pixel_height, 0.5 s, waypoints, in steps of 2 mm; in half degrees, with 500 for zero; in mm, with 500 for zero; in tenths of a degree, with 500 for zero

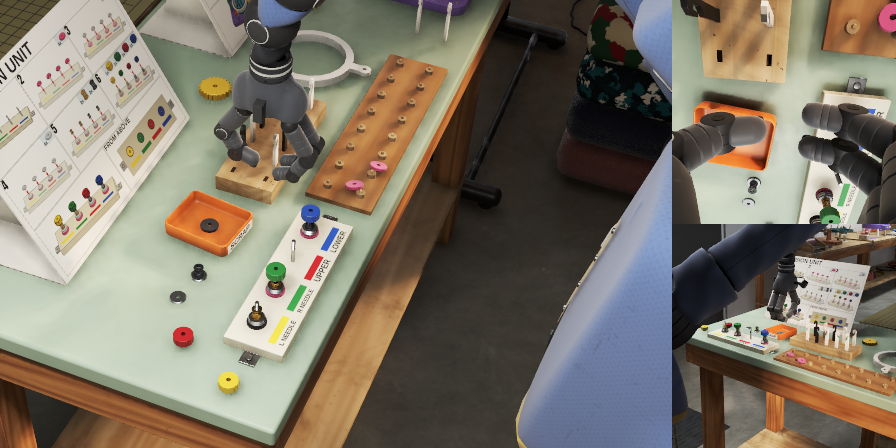R -39 1114 1282, -1 100 0, 95 1 -32, 26, tips 0 -25 159, 15 23 160, -15 23 160. Base. Camera 2071, 4 69 72, 100 -6 0

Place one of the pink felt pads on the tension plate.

R355159463500550499501t500501500i500500500m500500500 B500500500
